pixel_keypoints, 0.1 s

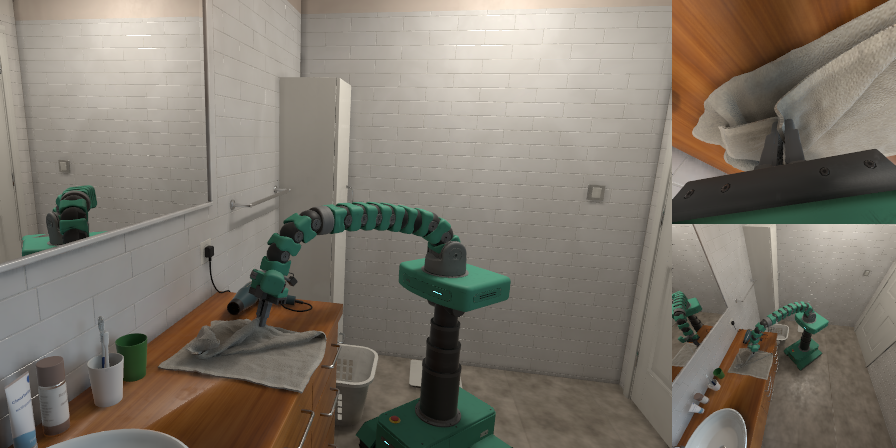R -227 295 1318, -26 97 3, 83 24 -50, 5. Camera 799, 3 -98 -20

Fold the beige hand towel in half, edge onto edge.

R436585489424641487428644489
